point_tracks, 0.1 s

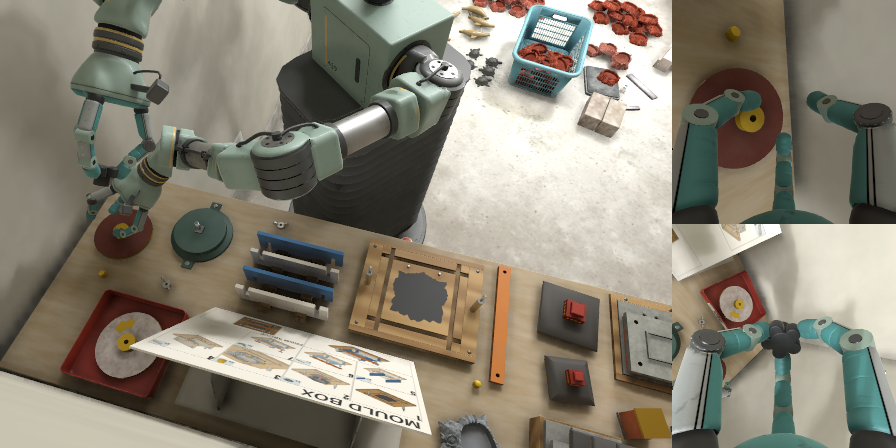R -325 -79 583, -22 96 15, -83 -10 -55, 30, tips 0 -22 145, 21 11 145, -21 11 145. L -488 -13 900, -74 57 34, -53 -20 -82, 52, tips 0 34 146, 29 -17 147, -29 -17 147. Base. Camera 856, 3 -50 -86
0: (113.0, 78.5, 0.565)
1: (121.0, 169.3, 0.597)
2: (80.0, 163.0, 0.569)
3: (0.000, -0.022, 0.145)
4: (0.021, 0.011, 0.145)
5: (-0.021, 0.011, 0.145)
10: (140.5, 183.4, 0.859)
11: (90.8, 213.5, 0.871)
12: (123.6, 220.6, 0.930)
13: (0.000, 0.034, 0.146)
14: (0.029, -0.017, 0.147)
15: (-0.029, -0.017, 0.147)
base: (0.000, 0.000, 0.000)

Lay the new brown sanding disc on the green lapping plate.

0: (112.8, 78.5, 0.565)
1: (115.2, 168.4, 0.593)
2: (86.1, 163.9, 0.573)
3: (0.000, 0.004, 0.131)
4: (-0.013, -0.011, 0.119)
5: (0.013, -0.010, 0.119)
10: (144.5, 188.4, 0.874)
11: (95.5, 218.1, 0.886)
12: (127.6, 224.7, 0.945)
13: (0.000, 0.034, 0.147)
